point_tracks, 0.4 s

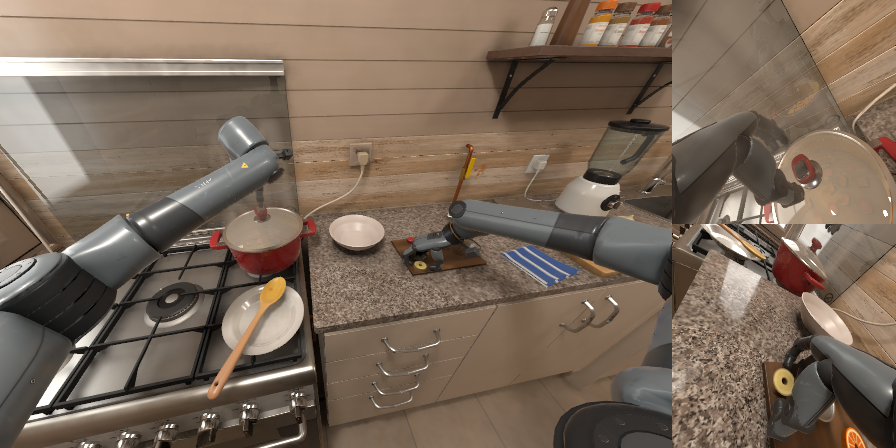R 268 135 713, 0 83 56, -91 -24 34, 27, tips 17 16 107, 27 76 108, 6 44 75, -13 40 67. L -228 -85 649, -6 76 64, 44 60 -67, 62, tips 17 -7 124, 27 -86 125, 6 -86 125, -16 -86 121. Base. Head -15 34. Camera 520, 0 -83 -56
0: (427.9, 235.4, 0.646)
1: (426.8, 267.7, 0.705)
2: (411.4, 263.2, 0.721)
3: (0.017, 0.016, 0.107)
4: (0.027, 0.076, 0.108)
5: (0.006, 0.044, 0.075)
6: (-0.013, 0.040, 0.067)
10: (248.4, 153.8, 0.572)
11: (259.3, 201.2, 0.622)
12: (253.6, 186.7, 0.677)
13: (0.017, -0.007, 0.124)
14: (0.027, -0.086, 0.125)
15: (0.006, -0.086, 0.125)
16: (-0.016, -0.086, 0.121)
base: (0.000, 0.000, 0.000)
head: (-0.263, 0.595)

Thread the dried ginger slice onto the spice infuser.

0: (427.4, 236.1, 0.648)
1: (425.7, 268.1, 0.708)
2: (412.2, 264.2, 0.722)
3: (0.017, 0.021, 0.107)
4: (0.027, 0.072, 0.108)
6: (-0.013, 0.040, 0.066)
10: (248.8, 153.8, 0.573)
11: (259.6, 201.1, 0.623)
12: (253.9, 186.7, 0.678)
head: (-0.261, 0.595)
